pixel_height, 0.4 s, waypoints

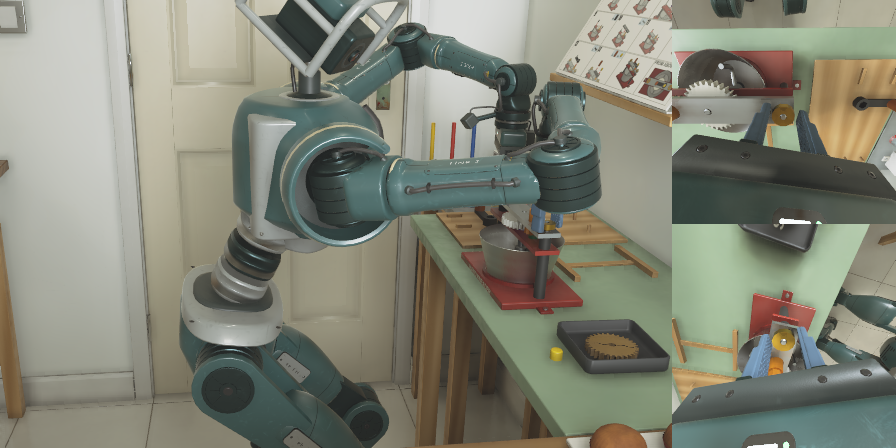R 368 425 1244, 0 100 1, -82 0 -57, 37. L 340 424 1454, 0 100 -1, 10 1 99, 37. Base. Camera 579, 0 33 94, 100 -1 0

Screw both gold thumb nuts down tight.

R546221154500465499463 L505186156500464500463 B500500500
